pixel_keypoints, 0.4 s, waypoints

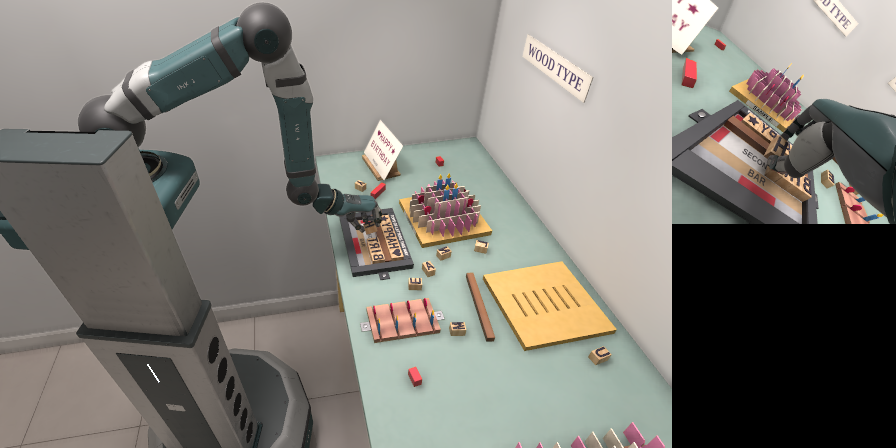R 90 4 1145, 32 65 70, 94 -34 -11, 15, tips 15 27 124, 15 68 125, 6 45 63. Base. Camera 824, -5 -75 -66

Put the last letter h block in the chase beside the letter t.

R519467514528513512534510514t501517495i502484495m500499501 B500500500
